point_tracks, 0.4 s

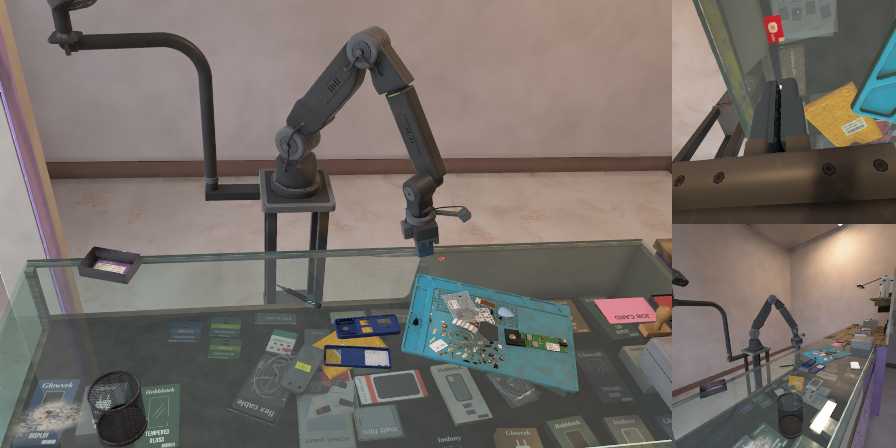R 215 63 1405, 17 78 60, 15 59 -80, 2. Camera 1737, 7 -81 -59
0: (419.6, 209.7, 1.333)
1: (422.4, 246.1, 1.414)
2: (424.9, 251.7, 1.396)

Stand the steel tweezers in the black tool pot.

0: (400.5, 202.5, 1.271)
1: (408.7, 241.2, 1.349)
2: (410.1, 246.6, 1.333)
